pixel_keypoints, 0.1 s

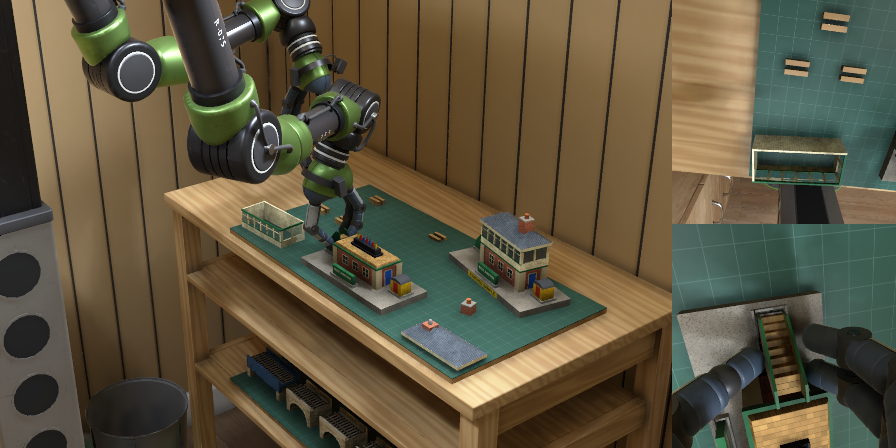R 3 18 1803, 15 80 58, 80 -44 41, 22, tips 0 -20 145, 12 19 146, -12 19 146. L -44 -169 1940, 2 90 44, 61 34 -71, 126, tips 0 76 145, 12 -75 147, -12 -74 147. Base. Camera 862, -1 -90 -44

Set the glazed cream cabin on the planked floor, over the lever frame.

R482415477490498490511472488t500496500i500502500m500502500 L453317487479427487432393487t500500500i500500500m500500500 B500500500
